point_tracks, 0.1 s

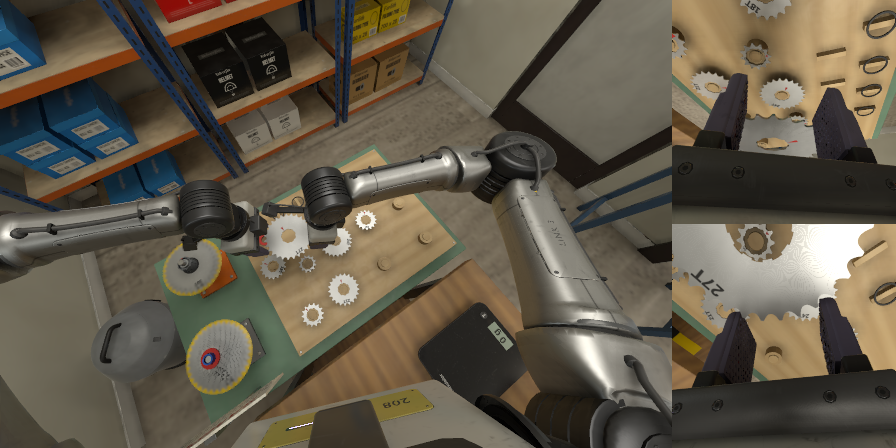R -44 19 528, -16 37 91, -12 -93 36, 54. L -179 35 523, 16 33 93, -12 -93 35, 56. Base. Camera 691, 0 -36 -93
0: (321.9, 209.3, 0.419)
1: (317.8, 246.2, 0.515)
2: (314.8, 216.7, 0.542)
10: (226.8, 220.3, 0.411)
11: (258.3, 222.9, 0.536)
12: (258.3, 253.7, 0.509)
base: (0.000, 0.000, 0.000)

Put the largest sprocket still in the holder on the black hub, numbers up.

0: (320.7, 209.2, 0.418)
1: (316.3, 246.0, 0.514)
2: (313.4, 216.7, 0.541)
10: (228.0, 219.9, 0.411)
11: (259.9, 222.8, 0.535)
12: (259.8, 253.3, 0.509)
base: (-0.002, 0.008, 0.019)
